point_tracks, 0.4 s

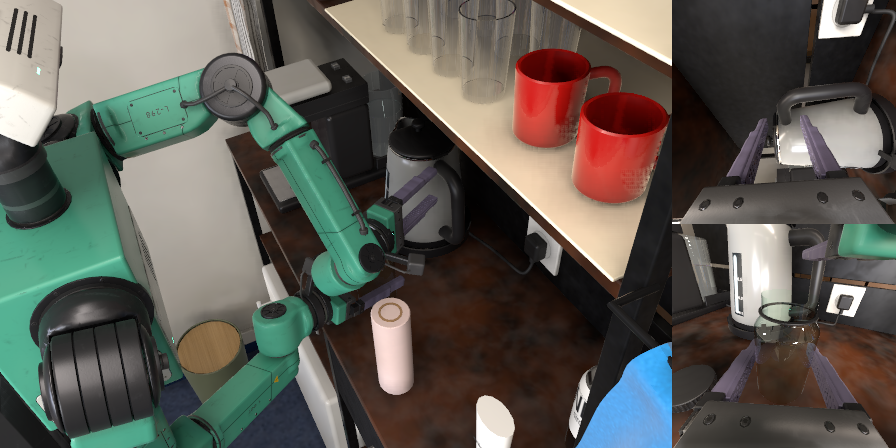R 80 83 1098, 76 -35 55, 65 46 -60, 68. L 153 -59 1023, 64 -55 53, 12 75 65, 47. Camera 864, -12 -73 -68
0: (328.5, 298.3, 1.031)
1: (363.7, 257.8, 1.124)
2: (398.3, 283.1, 1.071)
10: (384.0, 227.8, 0.959)
11: (428.6, 202.8, 1.044)
12: (427.8, 170.5, 1.001)

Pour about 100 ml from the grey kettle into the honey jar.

0: (328.4, 298.1, 1.031)
1: (365.5, 259.1, 1.121)
2: (396.2, 281.5, 1.074)
10: (384.7, 228.6, 0.964)
11: (430.0, 202.3, 1.047)
12: (429.5, 170.9, 1.002)
